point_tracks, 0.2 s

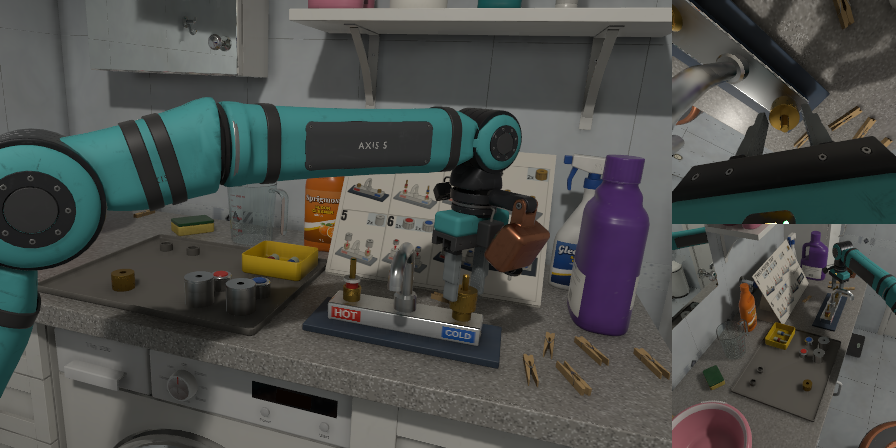R 194 97 780, -5 96 26, 83 -11 55, 47. Camera 381, 4 -96 -26
0: (472.3, 210.4, 0.749)
1: (447.5, 291.5, 0.762)
2: (478.2, 283.7, 0.798)

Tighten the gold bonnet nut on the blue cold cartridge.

0: (472.2, 210.4, 0.748)
1: (460.9, 295.6, 0.749)
2: (465.7, 280.0, 0.810)
